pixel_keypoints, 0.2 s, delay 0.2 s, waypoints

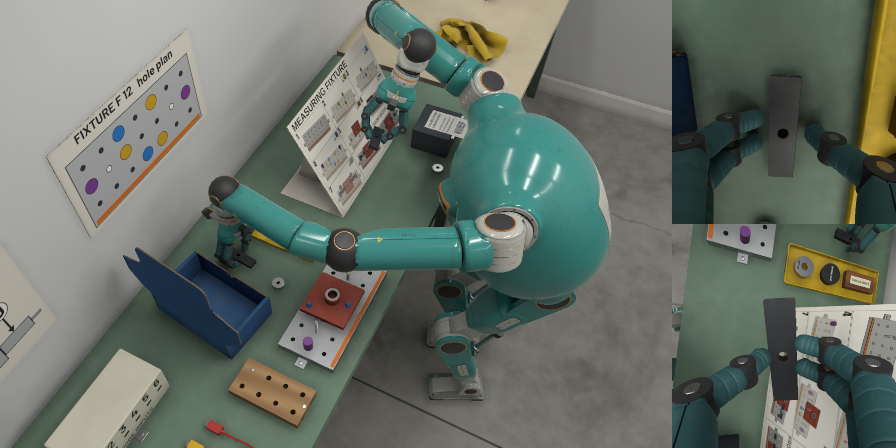R 98 -213 1448, -35 72 60, -92 -39 -7, 19, tips 0 -19 145, 12 17 146, -12 17 146. L -246 73 1532, 0 61 79, 54 -66 52, 35, tips 0 26 145, 12 -25 147, -12 -26 147. Base. Camera 1272, -1 -61 -79

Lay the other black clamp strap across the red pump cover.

R560300500545368499535361500t500509496i500492497m500492497 L396500501406535499396552503t500493500i500508500m500508500 B500500500
